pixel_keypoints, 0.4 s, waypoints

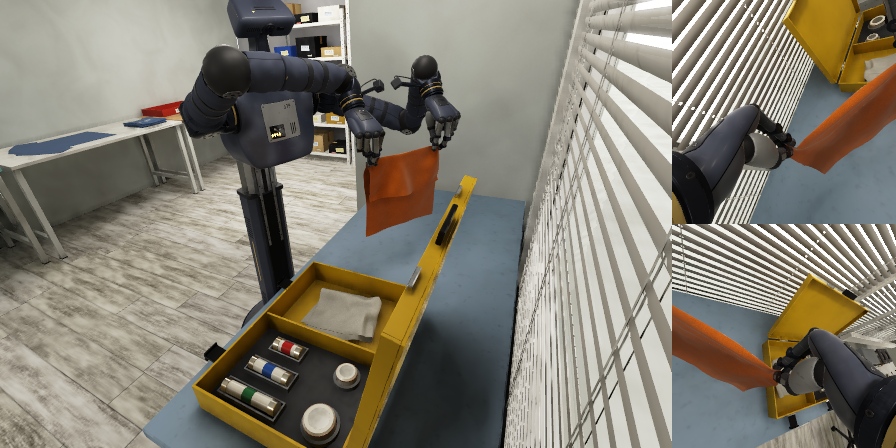R 94 -163 874, 7 87 48, 50 39 -78, 0, tips 16 36 124, 23 48 125, 6 45 125, -10 43 56, -22 42 51. L 288 -223 958, 7 88 48, -35 -43 83, 0, tips 14 -38 124, 24 -48 125, 5 -49 125, -10 -43 56, -22 -42 51. Base. Camera 622, -7 -87 -48

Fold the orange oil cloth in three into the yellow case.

R534335499t503529487i496486493m498488492r500500500l501499500 L602317498t505470486i494514494m499512493r500500500l501500500 B504500430
